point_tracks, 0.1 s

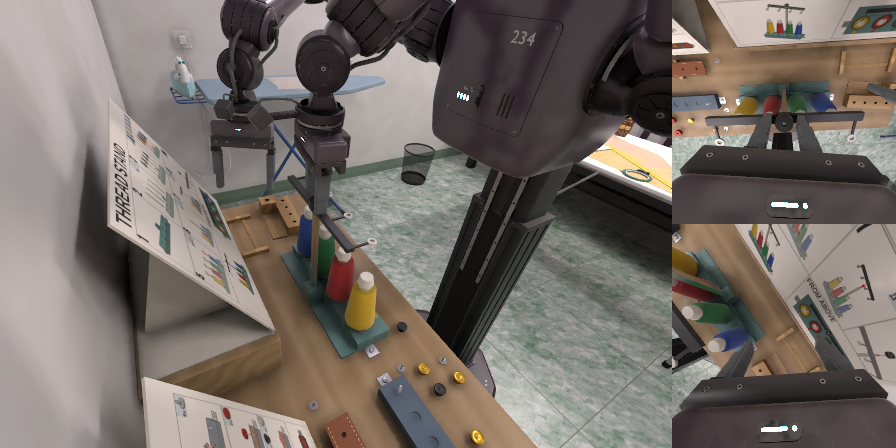R -185 -84 654, -7 93 37, -100 -6 -4, 89. L -33 -41 537, -7 80 60, -35 -58 73, 36. Base. Camera 539, 7 -80 -60
0: (242.0, 120.3, 0.611)
1: (271.2, 183.6, 0.656)
2: (217.2, 180.3, 0.652)
10: (318.4, 128.1, 0.466)
11: (310.4, 189.8, 0.558)
12: (320.6, 207.3, 0.517)
base: (0.000, 0.000, 0.000)

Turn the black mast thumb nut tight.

0: (242.0, 120.2, 0.611)
1: (271.2, 183.5, 0.656)
2: (217.2, 180.2, 0.653)
10: (318.9, 122.2, 0.460)
11: (310.8, 185.5, 0.552)
12: (321.1, 202.7, 0.512)
